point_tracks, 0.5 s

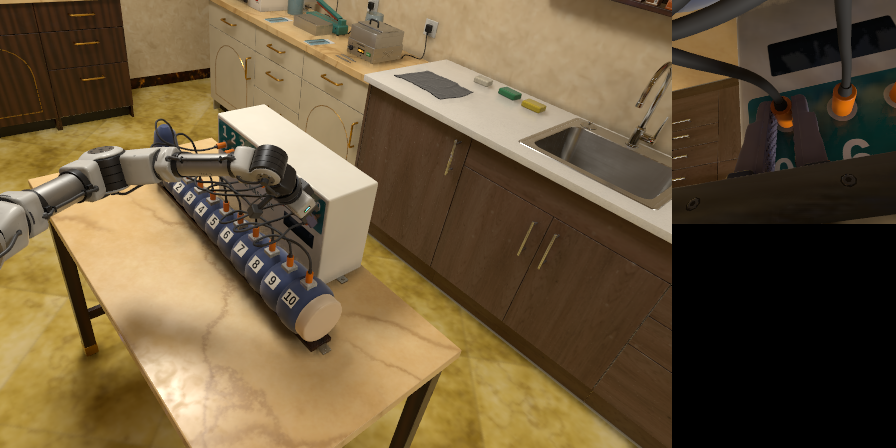R -65 -10 1145, 30 48 82, -65 -53 55, 14. Base. Camera 1687, 13 -79 -59
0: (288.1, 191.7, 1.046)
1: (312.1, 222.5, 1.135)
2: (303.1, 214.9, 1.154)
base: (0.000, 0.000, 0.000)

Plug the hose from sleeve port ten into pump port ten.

0: (286.4, 192.0, 1.045)
1: (312.8, 224.4, 1.130)
2: (300.0, 213.4, 1.157)
